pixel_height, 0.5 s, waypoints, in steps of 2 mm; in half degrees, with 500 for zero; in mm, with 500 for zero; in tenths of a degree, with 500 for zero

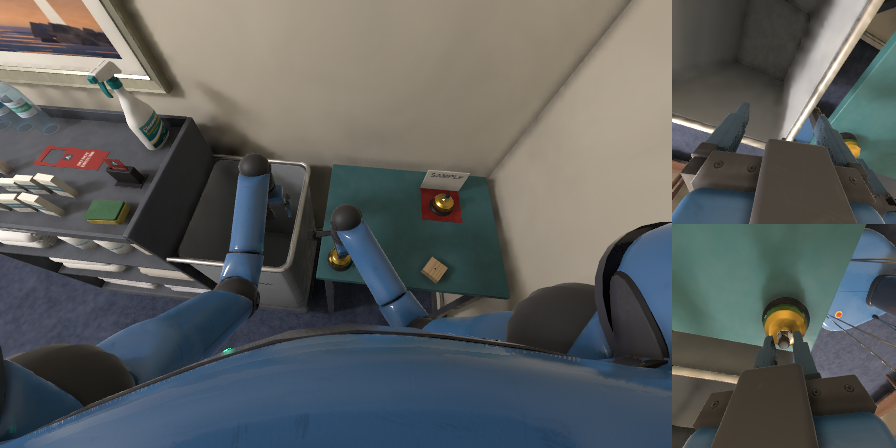R 15 787 329, -5 100 5, 26 6 -96, 26. L -203 740 439, 0 100 0, 99 0 12, 94. Base. Camera 1668, 0 88 48, 100 0 0

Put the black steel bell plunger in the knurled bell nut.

R340246455499500499540 B500500500
